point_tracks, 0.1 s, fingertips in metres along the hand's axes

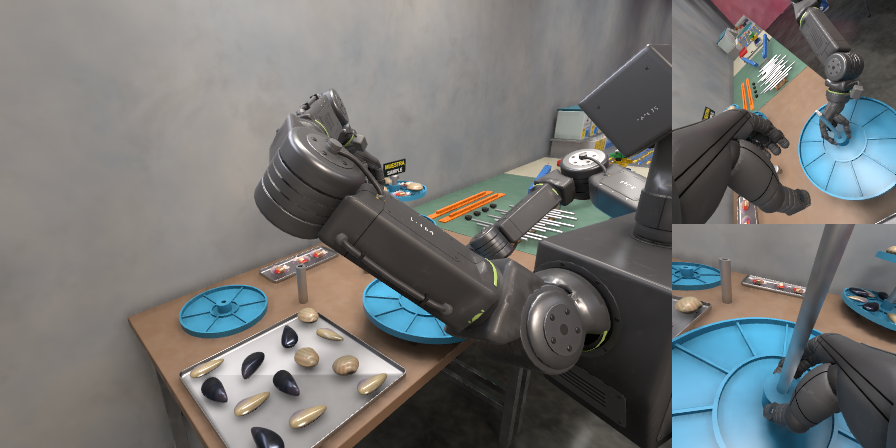R 220 175 918, -39 91 13, -45 -30 84, 27, tips 12 19 104, 21 57 105, 4 60 105, -9 36 47, -19 35 42. L 65 -54 771, 5 93 35, -71 28 -65, 50, tips 12 -8 104, 18 -70 106, 3 -71 105, -10 -71 102, -23 -73 92. Base. Camera 566, -5 -93 -35
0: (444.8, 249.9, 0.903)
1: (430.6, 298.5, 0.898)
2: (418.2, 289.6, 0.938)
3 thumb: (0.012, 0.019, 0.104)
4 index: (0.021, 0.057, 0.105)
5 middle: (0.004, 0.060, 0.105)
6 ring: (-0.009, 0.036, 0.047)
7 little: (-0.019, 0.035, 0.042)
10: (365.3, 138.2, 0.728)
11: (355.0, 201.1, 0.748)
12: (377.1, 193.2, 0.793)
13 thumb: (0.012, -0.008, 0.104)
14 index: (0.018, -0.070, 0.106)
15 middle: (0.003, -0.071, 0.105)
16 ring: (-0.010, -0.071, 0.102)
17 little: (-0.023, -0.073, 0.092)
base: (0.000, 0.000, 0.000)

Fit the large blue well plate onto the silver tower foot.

0: (444.9, 250.6, 0.904)
1: (428.8, 297.9, 0.905)
2: (420.0, 291.5, 0.933)
3 thumb: (0.013, 0.025, 0.102)
4 index: (0.020, 0.055, 0.104)
5 middle: (0.004, 0.057, 0.104)
7 little: (-0.018, 0.035, 0.042)
10: (365.5, 138.1, 0.728)
11: (355.1, 201.1, 0.748)
12: (377.2, 193.1, 0.793)
14 index: (0.018, -0.071, 0.106)
17 little: (-0.023, -0.072, 0.092)
